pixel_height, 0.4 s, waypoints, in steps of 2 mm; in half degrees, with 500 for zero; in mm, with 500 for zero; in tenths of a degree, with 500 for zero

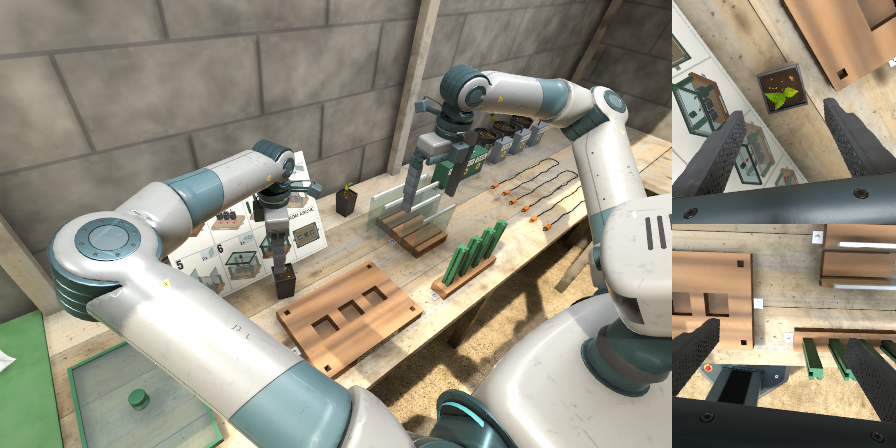R 258 478 644, 0 100 0, 86 0 51, 128. L -95 612 562, 0 100 0, 22 0 -98, 80. Base. Camera 1612, 5 67 74, 100 -7 0

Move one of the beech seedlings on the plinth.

R428197567 L283255495501486500497 B500500500
